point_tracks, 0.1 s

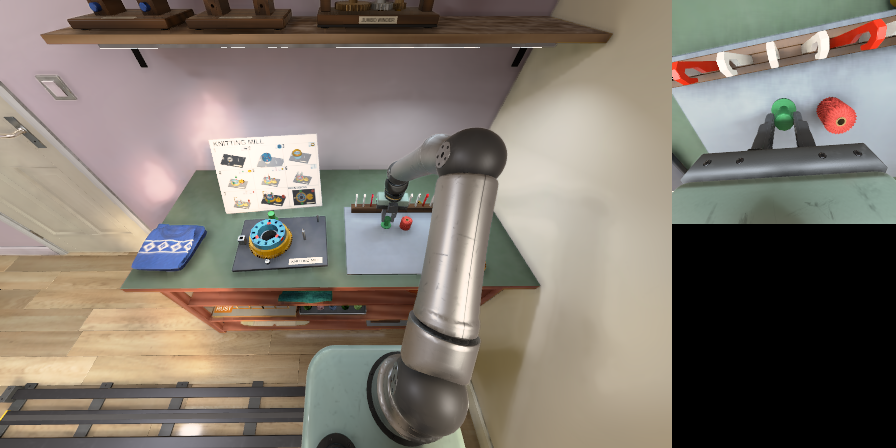R 207 -22 898, 1 64 76, 100 6 -6, 26. Base. Head 0 50. Camera 724, 0 -64 -77
0: (392.3, 195.3, 0.806)
1: (380.9, 217.1, 0.899)
2: (392.6, 217.7, 0.896)
base: (0.000, 0.000, 0.000)
head: (0.002, 0.873)

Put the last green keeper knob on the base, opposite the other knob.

0: (392.5, 194.2, 0.802)
1: (381.5, 216.2, 0.895)
2: (392.2, 216.8, 0.892)
